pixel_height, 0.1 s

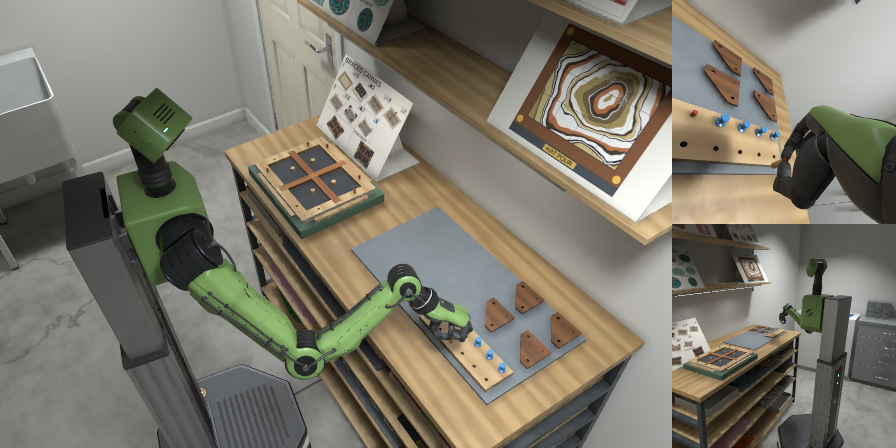R 216 1171 787, 8 96 -26, 100 -8 0, 0, tips 17 36 106, 19 54 108, 7 44 63, -10 42 56. Base. Camera 1294, -4 70 72, 100 6 0

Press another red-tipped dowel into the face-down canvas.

R452340122500500500501t501507497i501493496m500500500r500499500 B500500502
